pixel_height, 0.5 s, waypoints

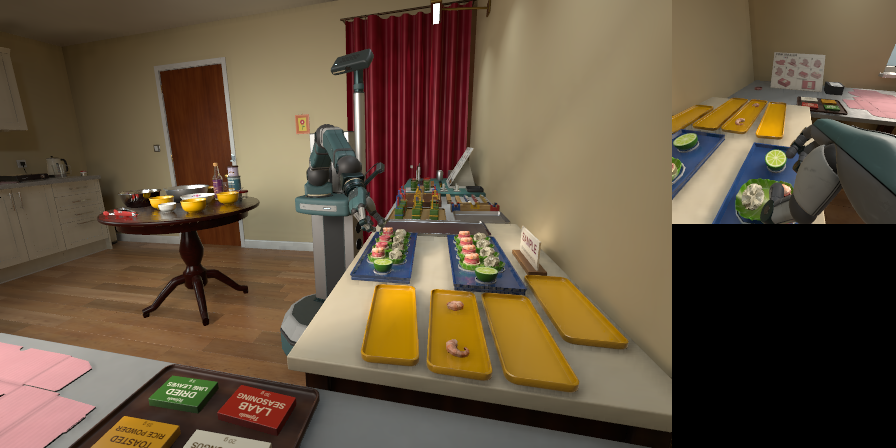R 106 221 845, 54 79 -28, -46 0 -89, 25, tips 16 19 106, 16 75 108, 6 43 74. Base. Camera 314, -1 23 97, 100 4 0

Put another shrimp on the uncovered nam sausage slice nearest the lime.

R379229093500500500501t501500500i500500500m500500500 B558502545
